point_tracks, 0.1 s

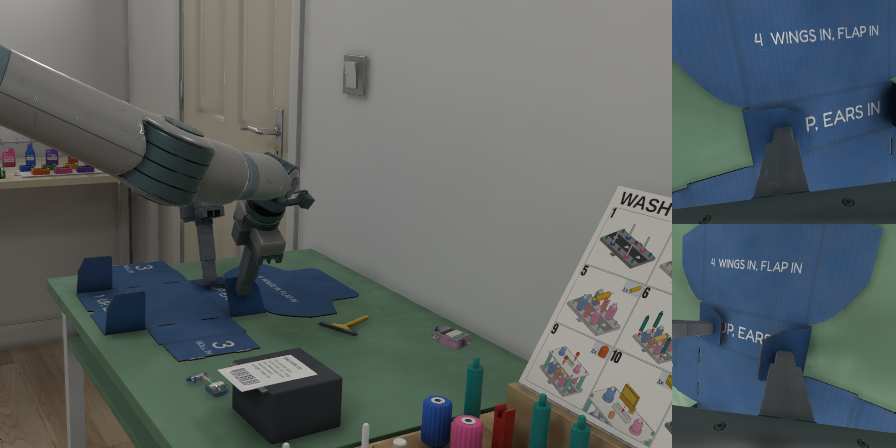R -173 118 1530, -26 76 60, 41 65 -64, 0. L -262 108 1695, 11 99 -3, 47 -8 -88, 0. Base. Camera 1298, 4 -97 -24
0: (255.7, 238.3, 1.459)
1: (240.9, 282.5, 1.537)
2: (244.5, 289.9, 1.524)
10: (202.6, 217.4, 1.699)
11: (210.3, 274.7, 1.687)
12: (207.1, 275.0, 1.704)
base: (0.000, 0.000, 0.000)

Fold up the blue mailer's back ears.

0: (245.8, 243.8, 1.503)
1: (234.8, 292.6, 1.570)
2: (238.5, 298.9, 1.556)
10: (202.3, 220.0, 1.700)
11: (210.0, 277.3, 1.687)
12: (206.8, 277.6, 1.704)
